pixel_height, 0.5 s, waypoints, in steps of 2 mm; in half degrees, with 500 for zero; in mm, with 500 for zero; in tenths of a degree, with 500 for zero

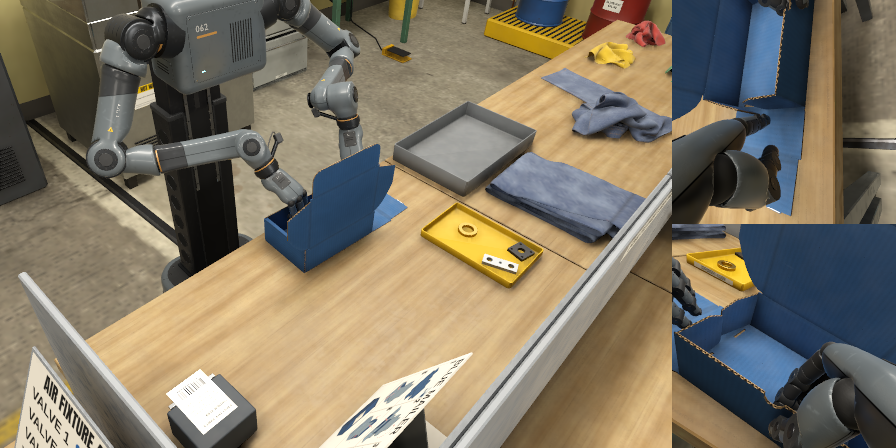R -56 930 1139, 14 97 21, 76 3 -65, 0, tips 17 39 122, 24 54 123, 6 52 124, -13 50 121. L 100 908 1323, 26 88 40, -8 -40 91, 50, tips 27 -82 95, 33 -142 98, 6 -155 99, -22 -144 97. Base. Camera 1804, 4 65 76, 100 -5 0

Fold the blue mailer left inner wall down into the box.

R295209434500500501501t504525488i499487494m500492496r500497499 L359153442496505529500t500500499i500496495m500502502r500500500 B500500500
